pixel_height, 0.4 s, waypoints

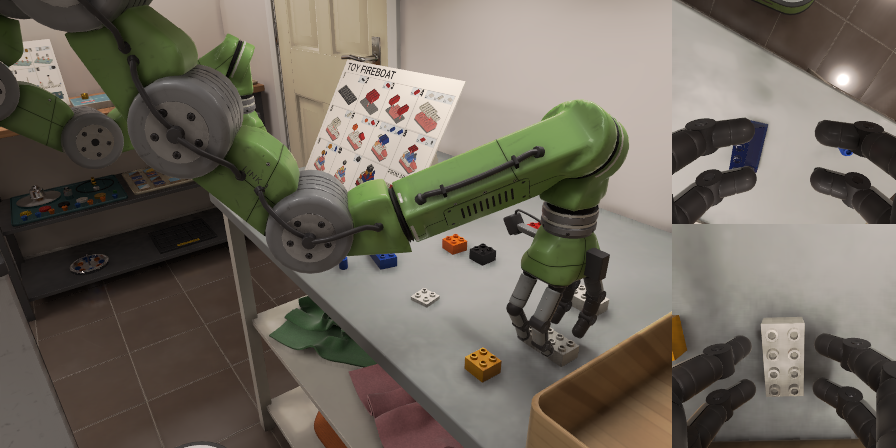R 252 436 543, 0 100 1, 86 0 51, 44, tips 18 -30 147, 18 29 147, -18 29 146, -18 -30 147. L -211 393 1050, 0 100 0, -85 0 53, 37, tips 18 26 130, 18 -26 131, -18 -26 130, -18 26 131. Base. Camera 469, -3 44 90, 100 7 0

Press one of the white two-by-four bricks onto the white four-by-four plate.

R550335021500500500481t500508500i500492500m500492500r500509500 L250178075500500500499t500500500i500501499m500500500r500500499 B500500500
